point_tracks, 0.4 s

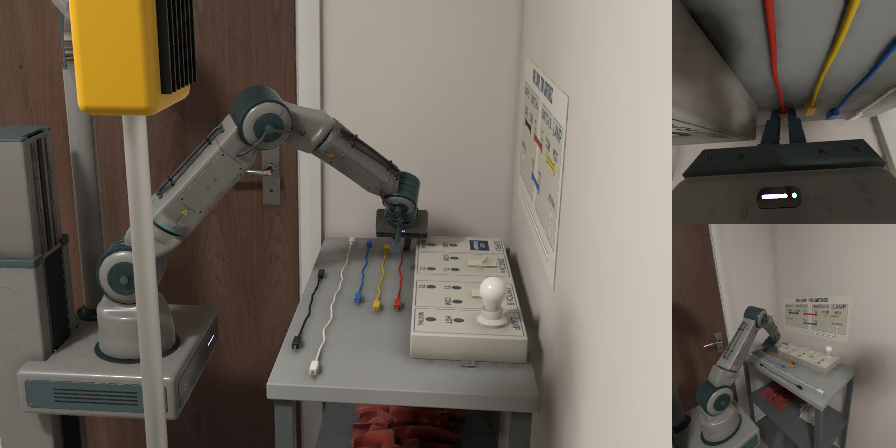R 151 46 1942, 8 50 87, -99 -3 10, 11. Base. Camera 1482, 0 -96 -29
0: (400.9, 216.9, 1.838)
1: (408.3, 243.6, 1.940)
2: (394.7, 243.2, 1.944)
base: (0.000, 0.000, 0.000)

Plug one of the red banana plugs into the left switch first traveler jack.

0: (407.1, 191.7, 1.826)
1: (405.7, 227.9, 1.918)
2: (396.9, 228.2, 1.916)
